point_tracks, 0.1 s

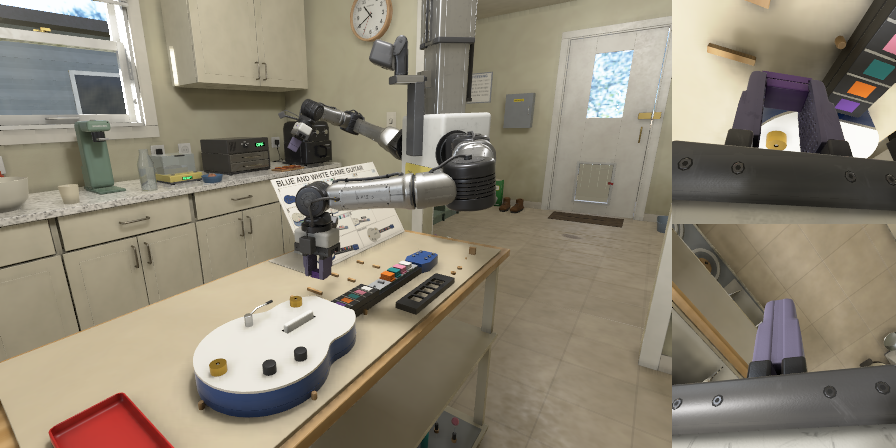R -179 -319 1533, -47 88 9, -35 -28 89, 0. L -42 110 871, 2 96 27, 85 12 -51, 29. Base. Camera 436, -3 -96 -27
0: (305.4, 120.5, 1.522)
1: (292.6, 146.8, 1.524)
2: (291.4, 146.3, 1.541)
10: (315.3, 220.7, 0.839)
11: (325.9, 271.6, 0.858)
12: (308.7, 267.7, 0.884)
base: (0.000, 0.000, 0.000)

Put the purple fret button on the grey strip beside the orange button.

0: (305.4, 120.5, 1.521)
1: (292.6, 146.8, 1.524)
2: (291.4, 146.3, 1.541)
10: (336.5, 217.5, 0.852)
11: (341.5, 266.5, 0.879)
12: (334.2, 264.8, 0.891)
